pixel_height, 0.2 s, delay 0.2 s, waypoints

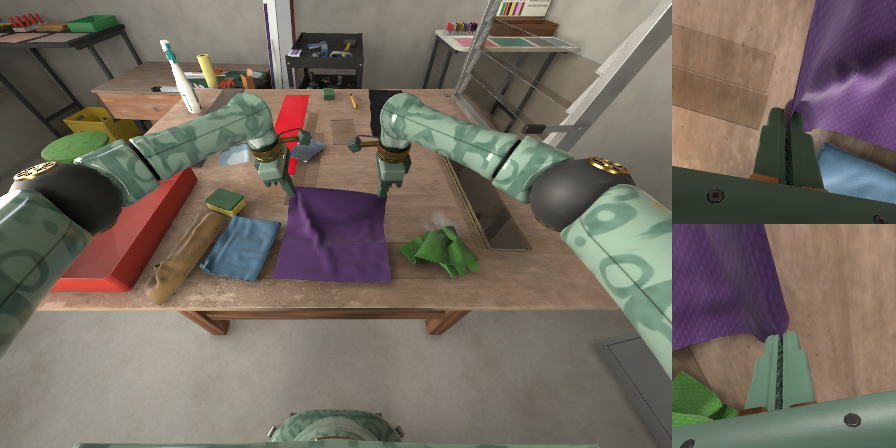R 123 413 457, 0 100 8, 0 -8 100, 2. L -121 411 462, 21 97 9, 1 9 -100, 2. Base. Head 0 50. Camera 497, 0 77 64, 100 0 0

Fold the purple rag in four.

R381191085501500499498 L289189086500500500498 B500500500
